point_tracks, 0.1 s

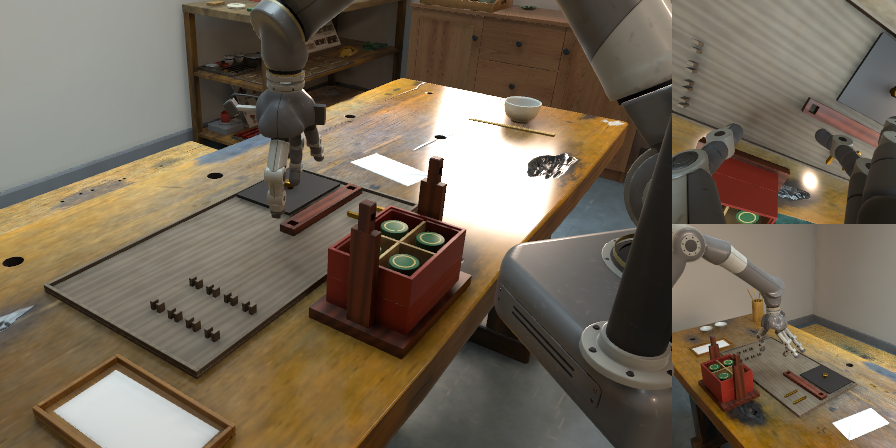R -84 -65 1054, -3 87 50, 18 -48 86, 95, tips 0 -66 176, 30 123 158, 0 52 178, -30 123 158. Base. Camera 567, 4 -88 -47
0: (285.3, 119.8, 0.994)
1: (277.7, 200.8, 1.004)
2: (294.2, 172.1, 1.103)
3: (0.000, -0.066, 0.176)
4: (0.030, 0.123, 0.158)
5: (0.000, 0.052, 0.178)
6: (-0.030, 0.123, 0.158)
base: (0.000, 0.000, 0.000)

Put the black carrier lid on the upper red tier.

0: (284.9, 115.0, 1.042)
1: (284.8, 190.4, 1.060)
2: (284.7, 166.8, 1.144)
3: (0.000, -0.057, 0.176)
4: (0.030, 0.124, 0.158)
5: (0.000, 0.040, 0.178)
6: (-0.030, 0.124, 0.157)
